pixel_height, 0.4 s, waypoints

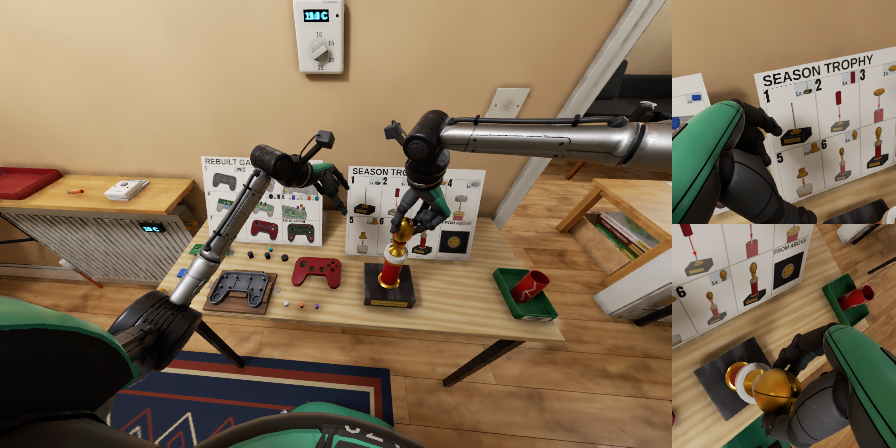R 153 361 358, -35 93 -12, 87 37 33, 41, tips 14 17 124, 24 73 126, 6 73 125, -10 43 56, -22 42 50. L 19 350 458, 58 81 -6, -10 0 -99, 59, tips 15 4 124, 15 -96 125, 6 -44 74, -10 -40 66, -21 -39 59. Base. Camera 629, -1 70 72, 100 1 0

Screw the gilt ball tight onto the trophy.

R404227268498589499485t504517497i499493498m500494498r500500500l500500500 L344196280500500500499t500500500i500500500m500500499r500500500l500500499 B500500500
